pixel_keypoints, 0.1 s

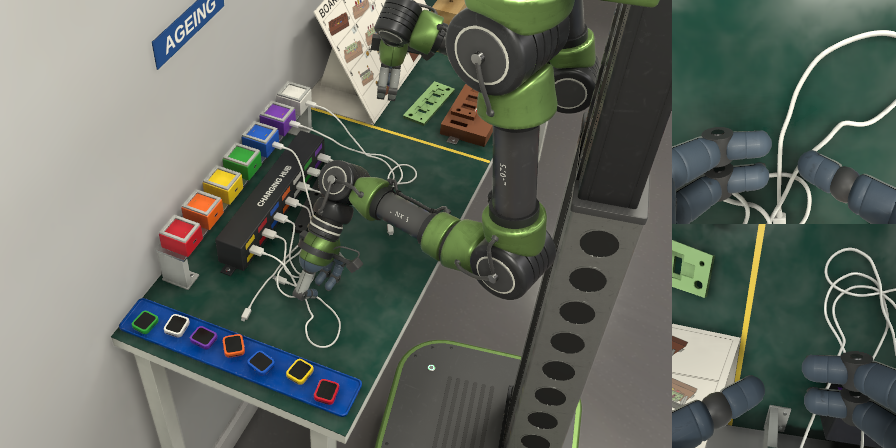R 110 -287 1850, -8 69 72, -12 71 -69, 23, tips 0 -21 129, 12 19 130, -12 19 130. L -33 128 1633, -3 72 69, -58 55 -60, 16, tips 0 17 130, 12 -16 131, -12 -16 131. Base. Camera 1292, 0 -69 -72

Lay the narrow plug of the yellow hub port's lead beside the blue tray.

R557230500t500500500i500500500m500500500 L485540504477612505488599502t500500500i500500500m500500500 B500500500
